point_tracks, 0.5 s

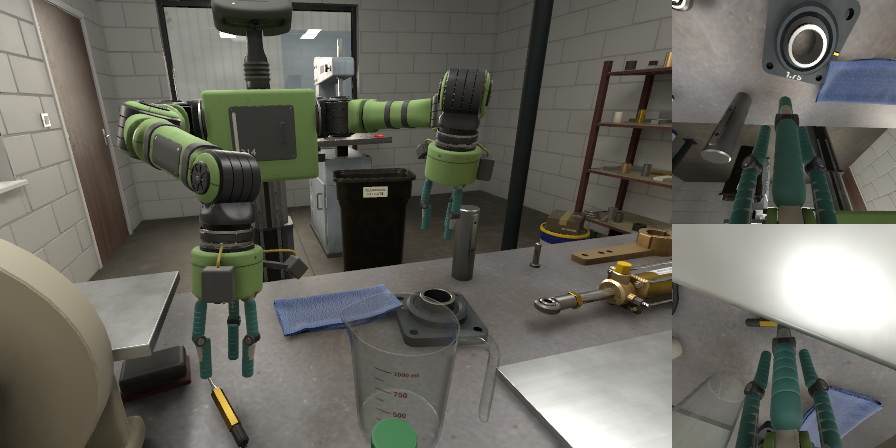R -135 173 448, -2 99 12, -91 -7 40, 43. L 191 2 642, -1 88 48, -72 32 -61, 40. Camera 372, -3 -95 -32
0: (227.0, 267.1, 0.433)
1: (248.7, 365.7, 0.436)
2: (209.0, 354.2, 0.461)
10: (451.3, 160.4, 0.585)
11: (430.9, 229.7, 0.624)
12: (448.9, 219.0, 0.661)

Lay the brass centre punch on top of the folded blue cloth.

0: (226.9, 305.7, 0.441)
1: (244.9, 401.0, 0.446)
2: (212.4, 390.3, 0.466)
10: (451.1, 160.5, 0.586)
11: (430.8, 229.8, 0.624)
12: (448.8, 219.1, 0.661)
